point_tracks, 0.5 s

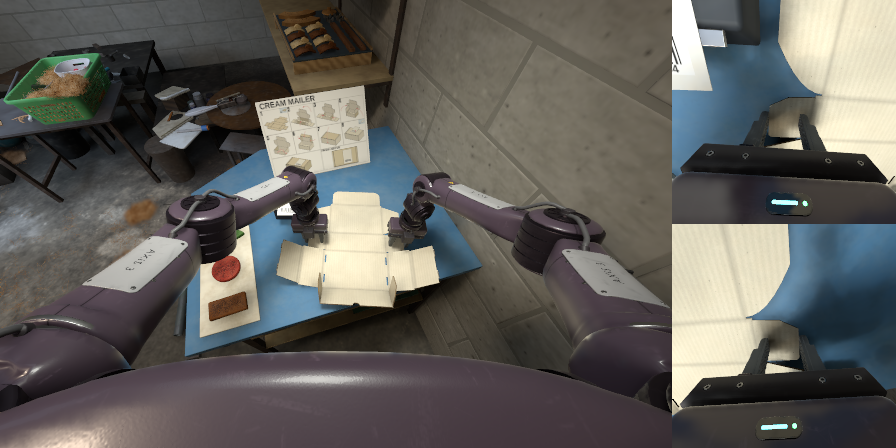R 216 66 857, -6 55 83, 100 8 2, 43. L -76 52 867, 6 56 83, 100 1 -8, 42. Base. Head 0 56. Camera 764, 0 -56 -83
0: (408.0, 222.9, 0.757)
1: (388.4, 241.4, 0.856)
2: (406.3, 242.8, 0.858)
10: (308.0, 218.3, 0.768)
11: (322.1, 238.0, 0.864)
12: (304.4, 237.9, 0.869)
base: (0.000, 0.000, 0.000)
head: (0.001, 0.976)

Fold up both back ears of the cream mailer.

0: (409.3, 219.0, 0.740)
1: (388.6, 238.2, 0.839)
2: (406.5, 239.7, 0.841)
10: (307.5, 214.8, 0.750)
11: (322.6, 235.3, 0.845)
12: (304.9, 235.3, 0.852)
head: (-0.001, 0.976)
